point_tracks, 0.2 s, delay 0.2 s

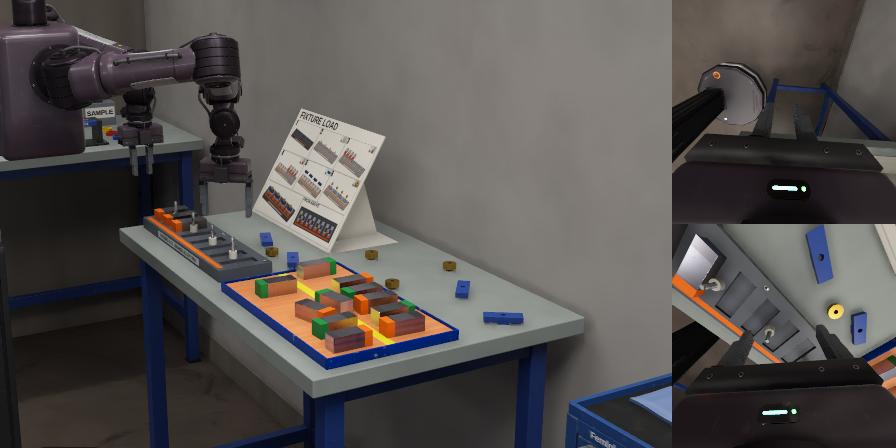R -251 -30 2444, 0 96 29, 99 5 -16, 91. L -516 -143 2829, 0 96 28, 87 -14 47, 29. Base. Camera 744, 0 -96 -28
0: (224.4, 158.9, 2.410)
1: (202.6, 208.7, 2.453)
2: (249.5, 211.0, 2.435)
10: (138.9, 124.7, 2.796)
11: (150.0, 168.1, 2.841)
12: (132.5, 170.2, 2.818)
base: (0.000, 0.000, 0.000)

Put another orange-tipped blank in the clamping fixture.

0: (256.8, 170.4, 2.331)
1: (244.8, 217.4, 2.408)
2: (271.9, 228.6, 2.322)
10: (138.9, 124.6, 2.796)
11: (149.9, 168.1, 2.841)
12: (132.4, 170.1, 2.818)
